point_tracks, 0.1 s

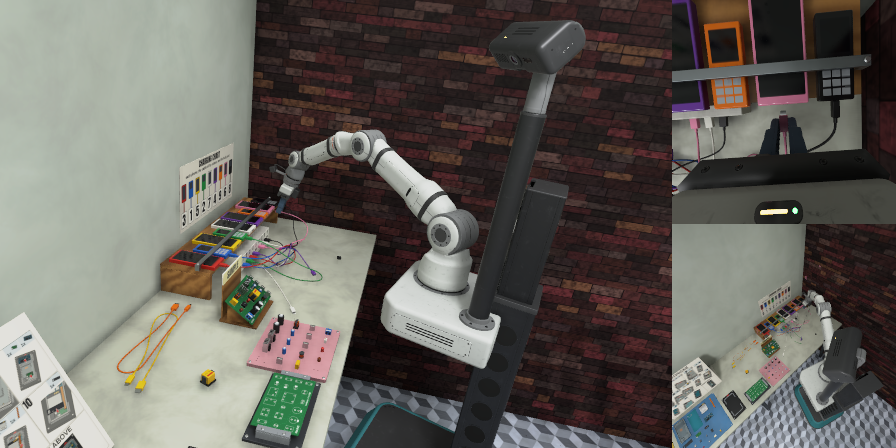R -229 -59 1813, -40 83 39, 17 -35 92, 12. Base. Camera 1549, 12 -92 -37
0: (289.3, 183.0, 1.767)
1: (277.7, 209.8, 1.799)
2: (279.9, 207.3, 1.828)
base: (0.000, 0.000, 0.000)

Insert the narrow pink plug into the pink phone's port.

0: (287.8, 182.4, 1.769)
1: (276.6, 208.7, 1.806)
2: (278.1, 207.2, 1.824)
